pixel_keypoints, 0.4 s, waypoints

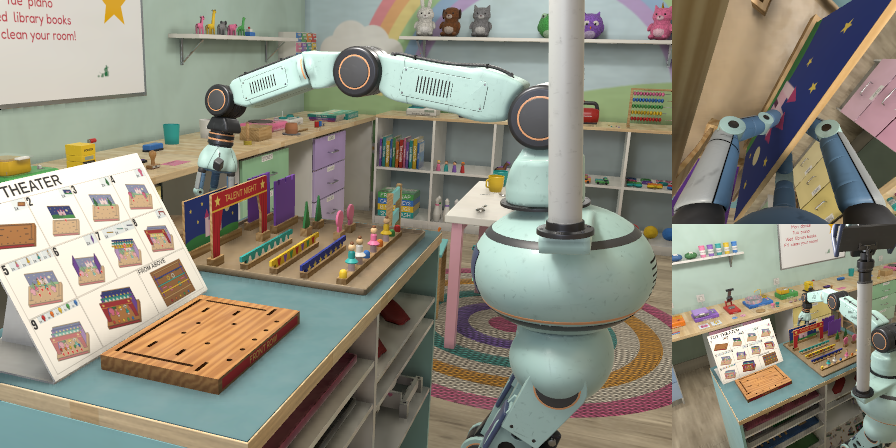R -293 -36 1627, -16 97 16, -93 -21 31, 2, tips 0 -12 146, 5 4 146, -6 4 145. Base. Camera 476, 2 -97 -25

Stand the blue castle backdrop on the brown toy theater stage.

R381373493382451492367446495t500523486i475484478m525485479 B500500500
